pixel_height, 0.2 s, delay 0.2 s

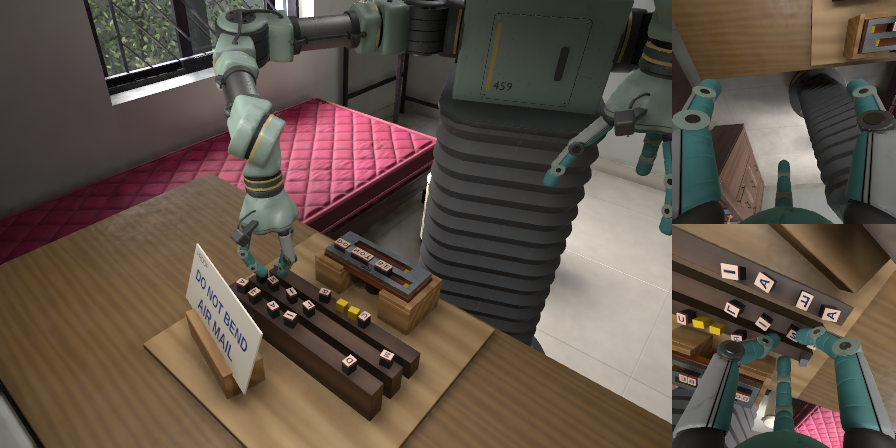R -99 539 631, 7 99 -8, -64 10 76, 26, tips 0 -14 147, 22 12 147, -21 12 146. L 367 314 527, 0 100 0, -95 0 30, 142, tips 0 82 147, 71 -41 147, -71 -41 147. Base. Camera 659, 0 58 82, 100 0 0

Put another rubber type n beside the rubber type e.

R273270112499501500499t500500500i500500501m500500500 L620187344 B500500500
